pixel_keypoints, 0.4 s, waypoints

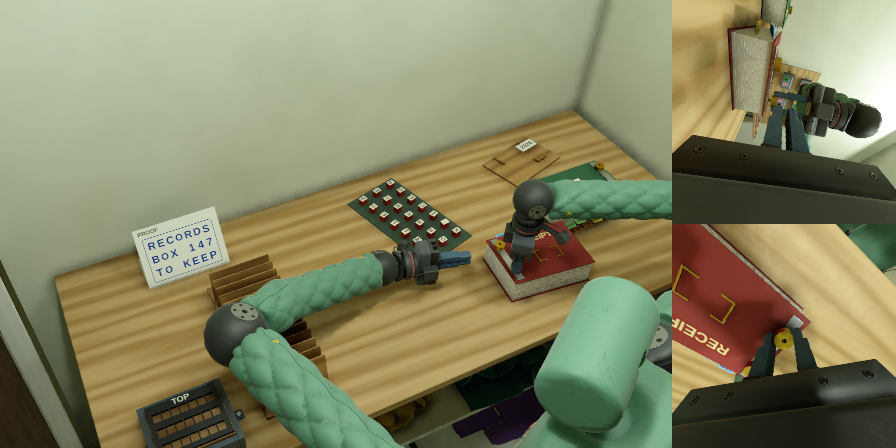R 431 95 1750, 1 72 70, -30 67 -68, 24. L 308 81 1757, 99 -12 11, -1 -72 -69, 7. Base. Camera 1388, -1 -72 -70

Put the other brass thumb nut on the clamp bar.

R688506501679554496678564506 L578558500628541499627557502 B500500500
